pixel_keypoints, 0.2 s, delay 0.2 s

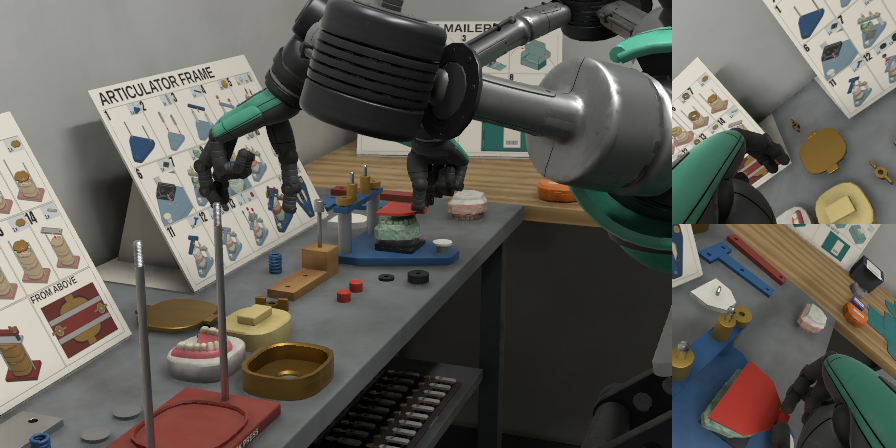R 127 -15 1584, -5 97 24, 32 -21 92, 3, tips 18 33 107, 18 58 108, 7 45 63, -10 42 56, -22 41 51. L -94 -30 1251, 1 96 27, 92 10 -38, 73, tips 15 -3 125, 24 -91 126, 6 -91 125, -10 -40 66, -22 -39 60. Base. Camera 479, -1 -96 -27

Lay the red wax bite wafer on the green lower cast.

R593366503584490503588488500t502518489i505482487m500500500r499500500l500500500 L414304500456465499380455501t500500500i500500500m500499500r500500500l500500500
